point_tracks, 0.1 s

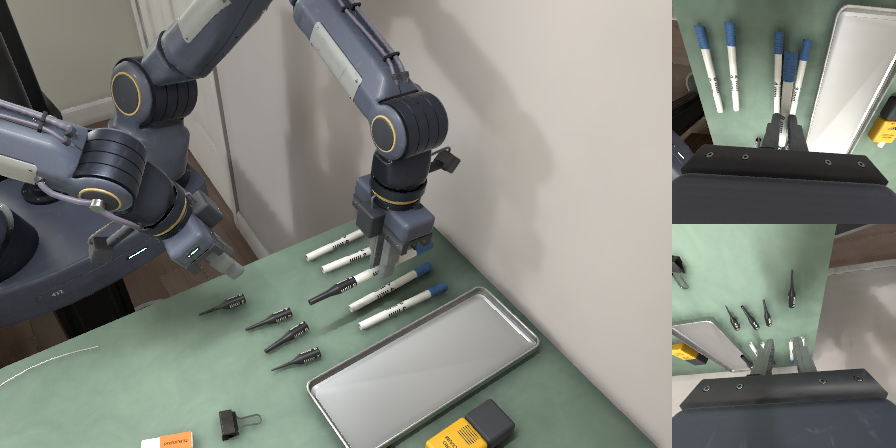R -144 49 826, 43 47 77, -47 -61 64, 28. L 63 56 853, -9 75 65, 53 59 -61, 11. Camera 728, -1 -72 -70
0: (170.0, 216.1, 0.733)
1: (233.8, 271.2, 0.810)
2: (220.8, 248.0, 0.841)
10: (394.1, 195.3, 0.774)
11: (387.4, 270.4, 0.843)
12: (374.5, 256.3, 0.862)

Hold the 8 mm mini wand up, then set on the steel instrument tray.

0: (151.9, 216.4, 0.741)
1: (216.5, 271.5, 0.818)
2: (204.8, 248.3, 0.849)
10: (422.7, 223.2, 0.749)
11: (411.6, 295.6, 0.822)
12: (402.5, 285.9, 0.834)
